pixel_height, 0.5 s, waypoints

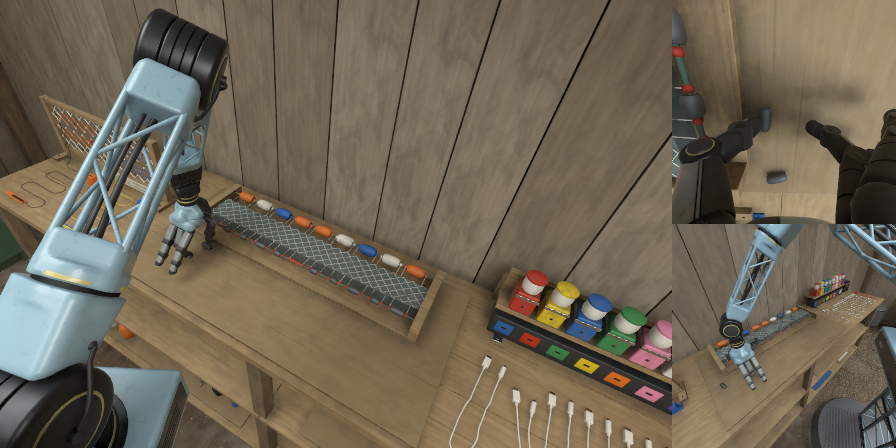R -375 829 835, 0 100 0, -50 0 -87, 60, tips 0 -43 176, 30 125 157, 0 40 178, -30 122 159. Base. Camera 878, 5 65 76, 100 -7 0

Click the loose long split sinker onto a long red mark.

R197247039500500500501t500500500i500500500m500500500r500504496 B500500500
